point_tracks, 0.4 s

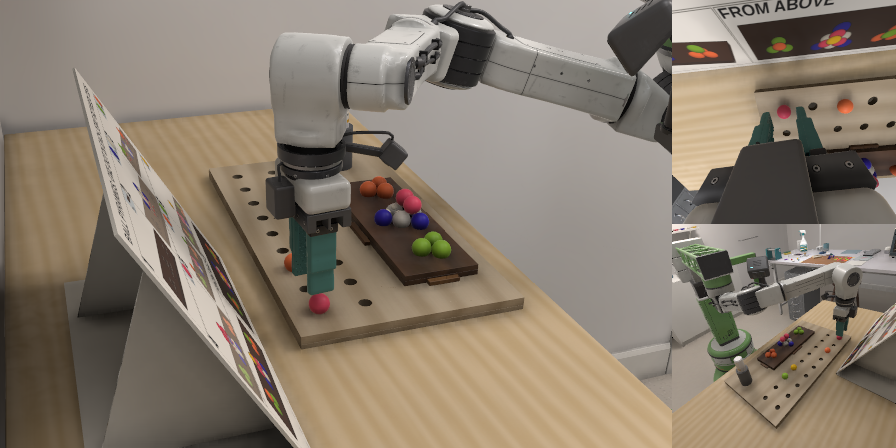R -26 53 950, 0 90 44, -40 -41 82, 35. Camera 532, 1 -90 -44
0: (310.6, 169.7, 0.897)
1: (321.3, 282.8, 0.927)
2: (302.2, 260.1, 0.972)

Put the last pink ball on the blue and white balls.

0: (310.7, 175.6, 0.898)
1: (321.0, 288.4, 0.929)
2: (301.8, 265.5, 0.973)
